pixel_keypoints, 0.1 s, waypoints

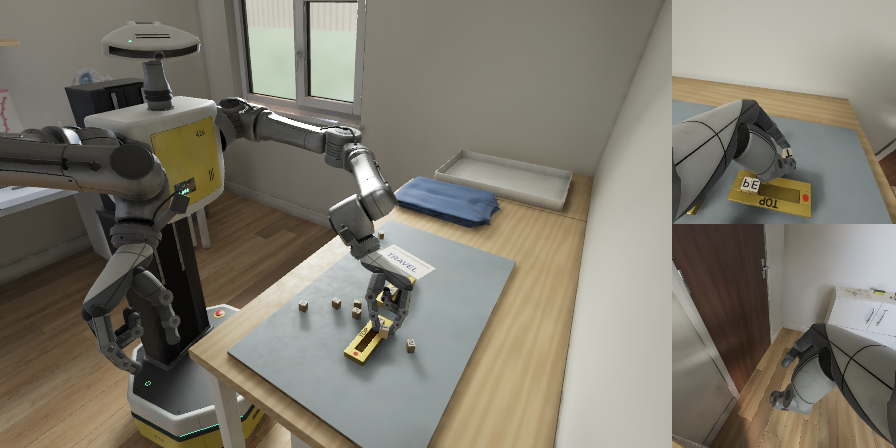R -250 171 497, 43 88 18, -53 41 -74, 26, tips 14 21 134, 17 80 135, 7 47 80, -11 44 71. L 99 203 726, -17 98 -10, -98 -16 9, 5, tips 16 -35 134, 18 -64 136, 7 -47 69, -11 -45 61. Base. Camera 622, 2 -87 -50

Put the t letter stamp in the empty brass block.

R270574500333668503300705496t500500500i500500500m500500499r500500500 L564555524540634536548639533t501488497i501511496m500500499r500499499 B500499500
